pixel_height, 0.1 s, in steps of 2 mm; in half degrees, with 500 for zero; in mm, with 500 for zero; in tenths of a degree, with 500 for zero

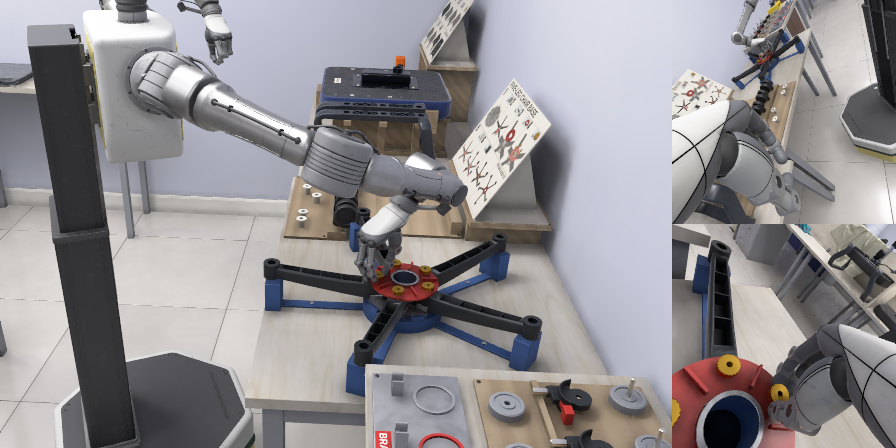R 119 748 1227, 0 100 -1, -85 -1 -52, 15, tips 16 35 134, 26 67 136, 6 64 135, -11 47 60. L -361 527 2118, 0 100 0, -54 0 84, 4, tips 17 -36 122, 19 -66 124, 7 -47 80, -11 -43 71. Base. Camera 1620, 2 46 89, 100 -4 0

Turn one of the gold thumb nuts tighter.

R377271435501500500485t501530487i497481493m500489495r500500500 L216062546500500500499t500500500i500500500m500500500r500500500 B500500500
